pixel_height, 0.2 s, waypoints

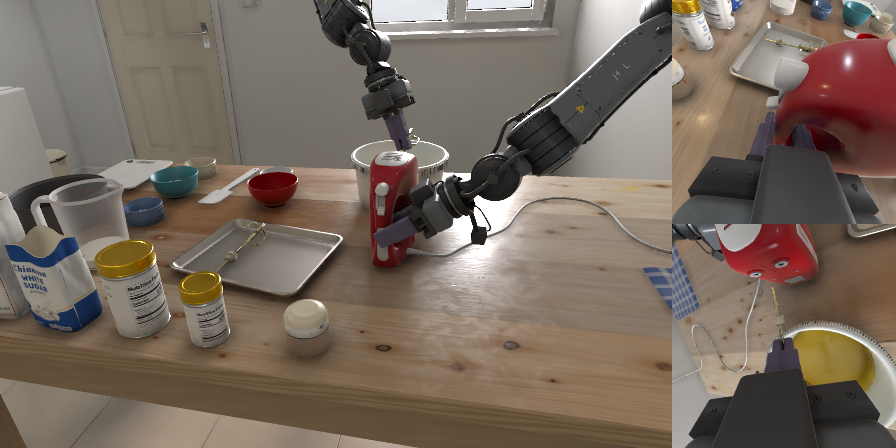R 126 293 939, 29 89 -35, -87 40 28, 4. L 67 381 721, -80 55 22, 26 -1 97, 27. Base. Camera 454, -2 45 89, 100 5 0

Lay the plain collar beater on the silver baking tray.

R380139172504502505496 L384232073499500500473 B500500500
